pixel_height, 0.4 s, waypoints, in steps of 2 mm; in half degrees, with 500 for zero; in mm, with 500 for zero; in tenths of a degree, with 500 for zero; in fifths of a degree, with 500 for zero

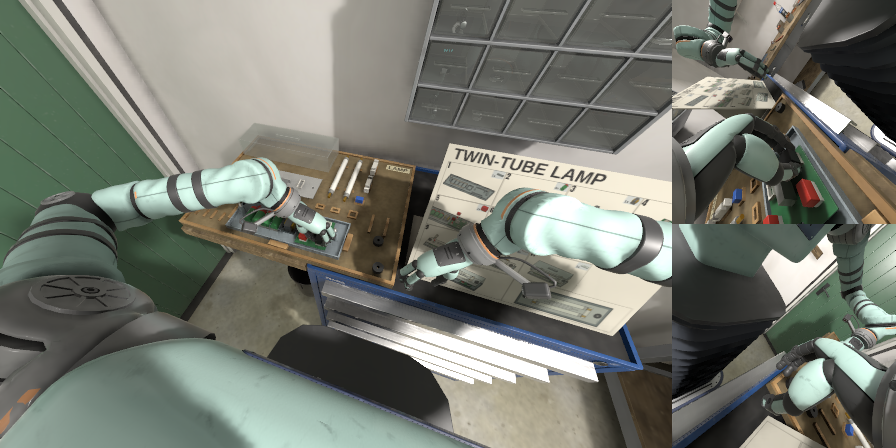R 160 412 161, 0 100 0, -100 0 -3, 37, tips 13 15 104, 20 64 106, 5 64 105. L -44 454 285, 12 99 9, -94 9 32, 13, tips 12 -25 104, 20 -51 105, 6 -52 105. Base. Head 18 52. Camera 1472, -1 81 59, 100 1 0

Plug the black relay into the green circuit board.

R421281530500500500499t500500500i500500500m500500500 L318238511500500500487t503480493i499510497m499509497 B500500500 E500500
